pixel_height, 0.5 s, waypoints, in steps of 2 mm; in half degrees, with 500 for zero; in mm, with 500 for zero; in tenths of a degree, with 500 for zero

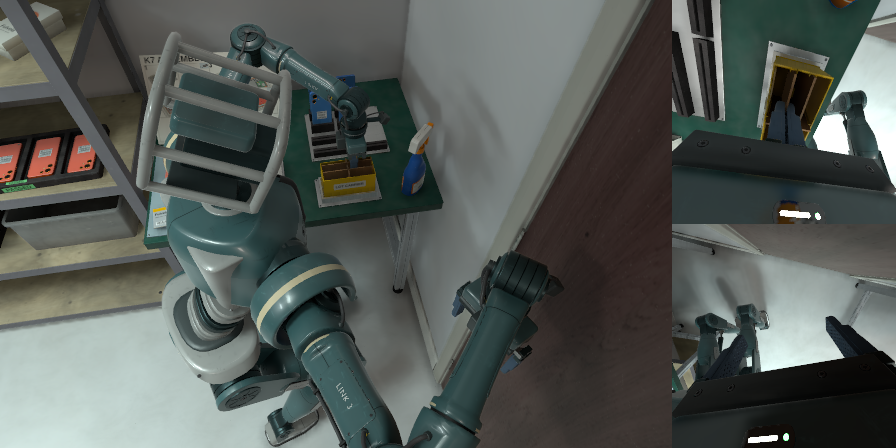R 229 746 290, 0 100 0, 54 0 -84, 110. L 21 913 858, 0 100 0, 15 0 -99, 1. Base. Camera 1739, -2 81 58, 100 3 0

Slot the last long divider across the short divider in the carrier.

R481336497 L353164410500500499513 B500500500
